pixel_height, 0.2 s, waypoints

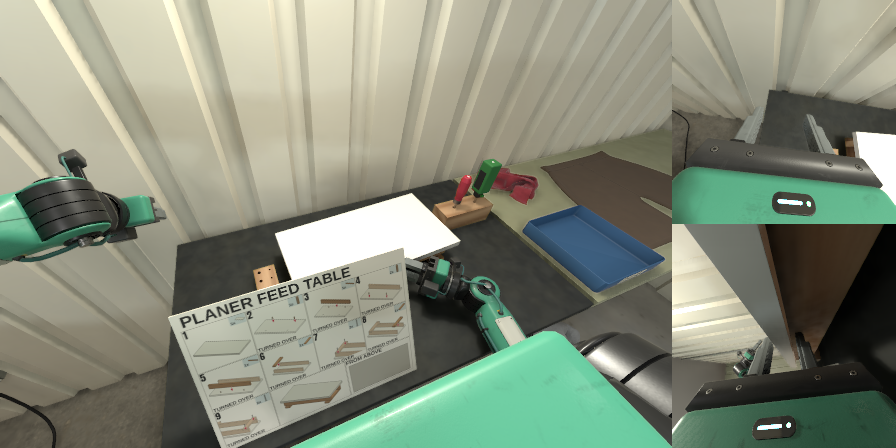R 162 574 424, -90 0 43, 0 100 0, 34. L -403 378 399, -24 70 67, 94 1 34, 60. Base. Head -20 45. Camera 660, 0 70 71, 100 0 0

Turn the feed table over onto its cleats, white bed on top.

R400266084500501499500 L141217282500500500500 B500500500
